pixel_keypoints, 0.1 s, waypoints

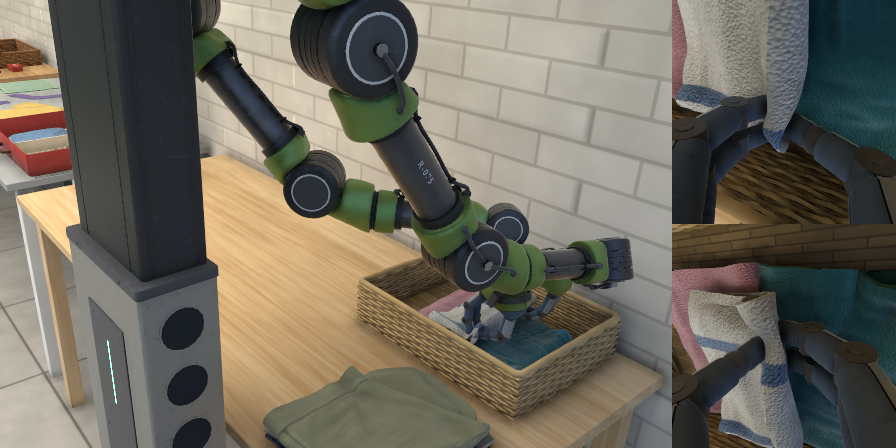R 388 175 1360, -27 71 66, 57 67 -49, 4, tips 0 -19 144, 12 1 146, -12 4 146. L 278 208 1280, -27 70 66, 56 67 -49, 4, tips 0 6 142, 12 -14 146, -12 -15 147. Base. Camera 777, 2 -91 -41

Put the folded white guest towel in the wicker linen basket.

R717572498685624497692634499t500526487i500479488m500480489 L671604497647668499641658496t500481489i500519492m500523489 B500500500
